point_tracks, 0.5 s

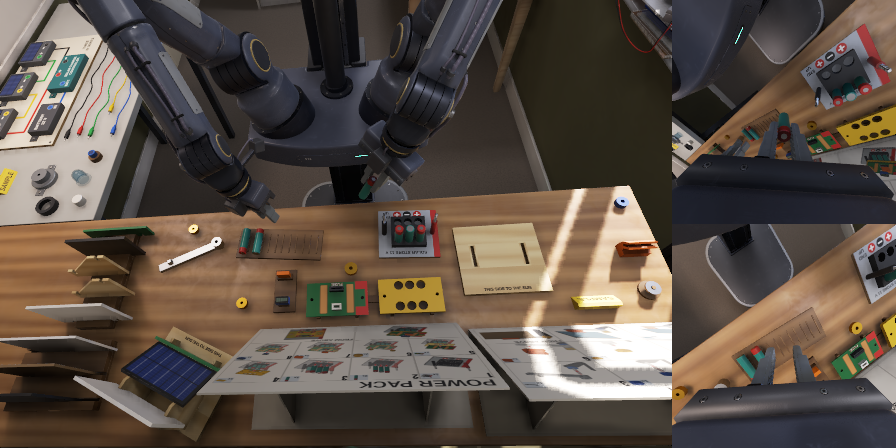R -152 -21 838, 34 45 83, 82 28 -49, 25. L 73 -85 760, -28 46 84, 67 72 -17, 17. Base. Camera 1659, -11 -49 -87
0: (237.1, 185.3, 0.738)
1: (259.7, 211.0, 0.849)
2: (274.4, 216.4, 0.827)
10: (395.4, 143.4, 0.659)
11: (376.9, 187.4, 0.757)
12: (364.5, 174.7, 0.763)
base: (0.000, 0.000, 0.000)

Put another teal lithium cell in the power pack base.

0: (230.7, 195.4, 0.758)
1: (240.1, 223.7, 0.866)
2: (258.7, 224.1, 0.859)
10: (399.2, 146.5, 0.660)
11: (394.1, 189.5, 0.760)
12: (392.4, 181.5, 0.770)
